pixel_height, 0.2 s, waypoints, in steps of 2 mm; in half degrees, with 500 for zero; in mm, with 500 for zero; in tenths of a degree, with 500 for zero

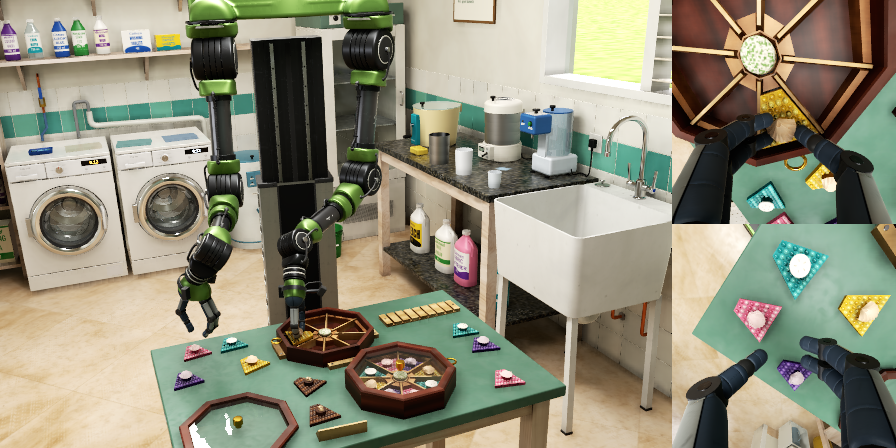R -393 825 1587, 0 100 1, 92 0 -39, 35, tips 0 -27 145, 12 25 147, -12 25 147. L -142 871 1640, 0 100 0, -4 0 -100, 22, tips 0 19 145, 12 -20 146, -12 -19 146. Base. Camera 1747, -1 33 94, 100 4 0

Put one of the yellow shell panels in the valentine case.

R198327461500500500501t500500500i500500500m500500500 L297332434500500500485t500495499i500504499m500503499 B500500500
